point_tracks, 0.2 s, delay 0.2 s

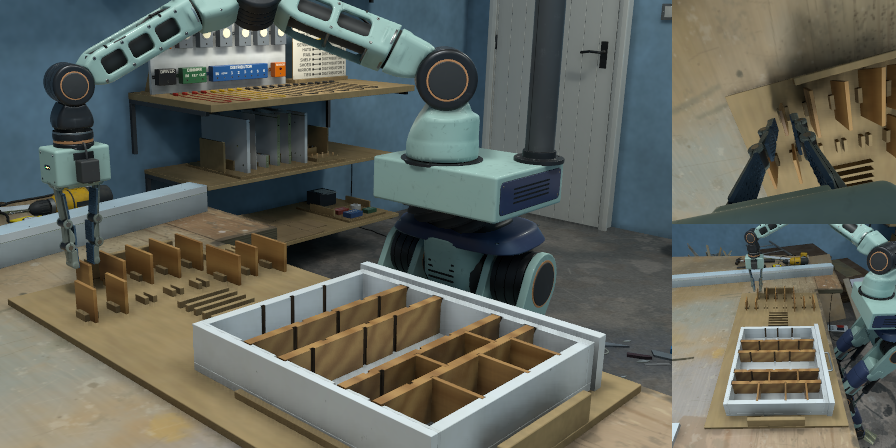R -425 48 1345, -1 96 26, 71 -18 69, 24. Base. Camera 1268, 1 -96 -26
0: (75.9, 181.8, 1.313)
1: (69.2, 254.5, 1.330)
2: (93.4, 249.1, 1.360)
base: (0.000, 0.000, 0.000)

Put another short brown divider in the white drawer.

0: (77.2, 196.5, 1.320)
1: (70.6, 268.7, 1.336)
2: (94.6, 262.9, 1.367)
